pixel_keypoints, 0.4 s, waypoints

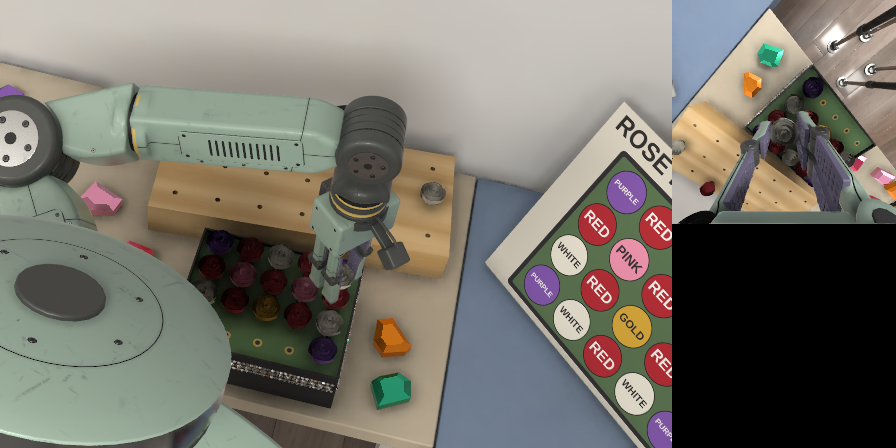R 5 59 1337, -13 59 80, -81 41 -43, 31. Base. Camera 1261, 13 -59 -79

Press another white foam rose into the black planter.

R471550483475625482445648485 B500500500
